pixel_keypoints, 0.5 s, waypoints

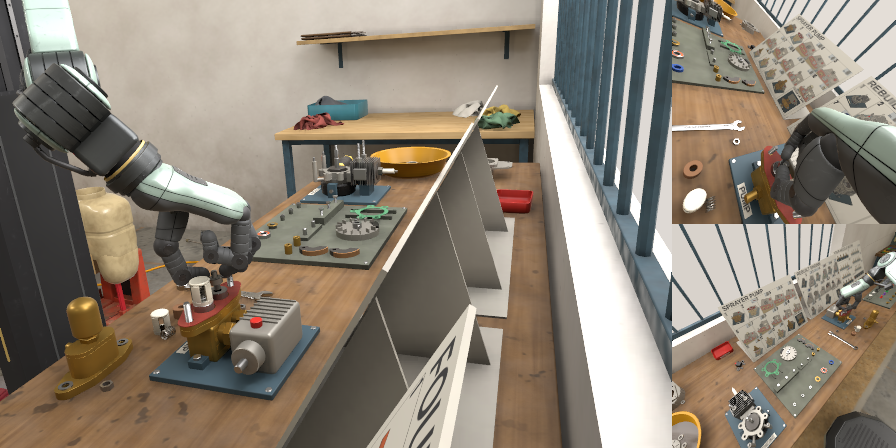R -146 72 670, 9 94 33, 93 -20 32, 4, tips 22 37 129, 25 68 131, 8 53 80, -14 50 71. Base. Camera 363, -7 -95 -32

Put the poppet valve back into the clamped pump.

R368451502377591503392586501t500504498i500497498m500500500r500500500 B500500500
